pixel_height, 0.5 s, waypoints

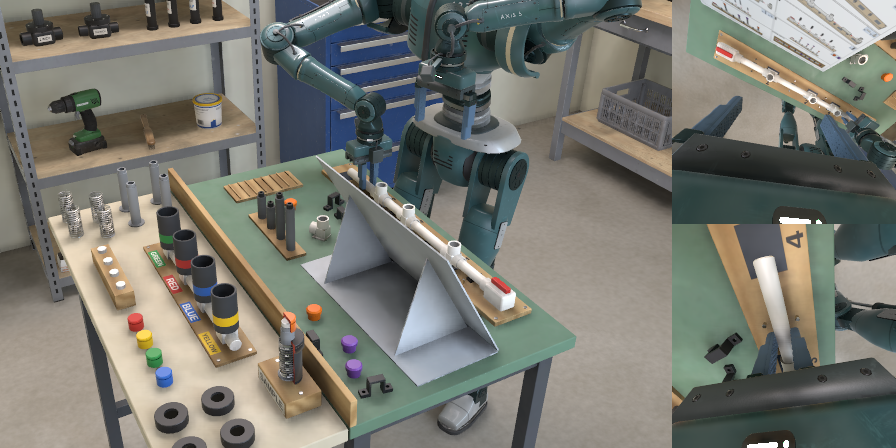R 89 958 1772, 0 100 1, 88 0 48, 20. L 222 653 1462, 0 100 0, -69 0 72, 110. Base. Camera 997, 0 52 85, 100 -1 0

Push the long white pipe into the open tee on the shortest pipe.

R367182039499500499516 L441123344
